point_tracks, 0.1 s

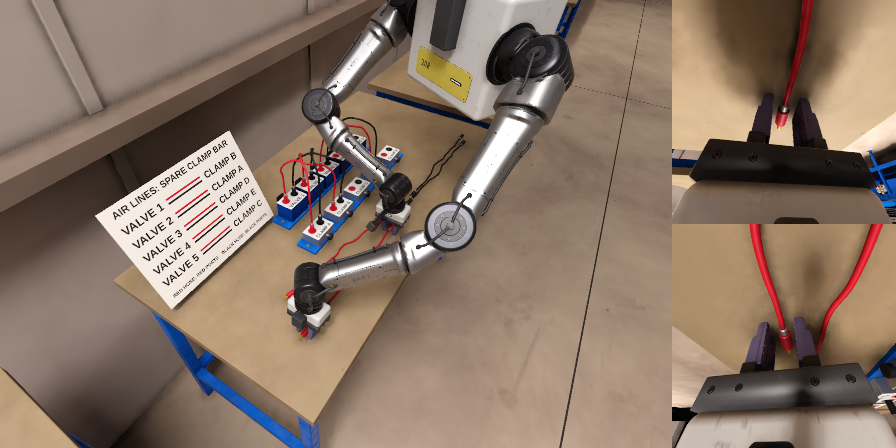R 179 10 1213, 5 64 77, -83 -40 38, 27. L -71 265 959, -7 76 65, 83 41 -39, 26. Base. Camera 885, 1 -70 -71
0: (393.0, 200.7, 1.120)
1: (396.8, 229.0, 1.204)
2: (383.9, 223.2, 1.222)
10: (308.2, 297.5, 0.881)
11: (314.5, 331.6, 0.950)
12: (300.0, 322.2, 0.968)
base: (0.000, 0.000, 0.000)

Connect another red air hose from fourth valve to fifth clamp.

0: (392.9, 201.2, 1.122)
1: (393.0, 227.7, 1.210)
2: (387.5, 225.2, 1.218)
10: (308.2, 298.0, 0.882)
11: (310.4, 329.4, 0.956)
12: (304.1, 325.2, 0.964)
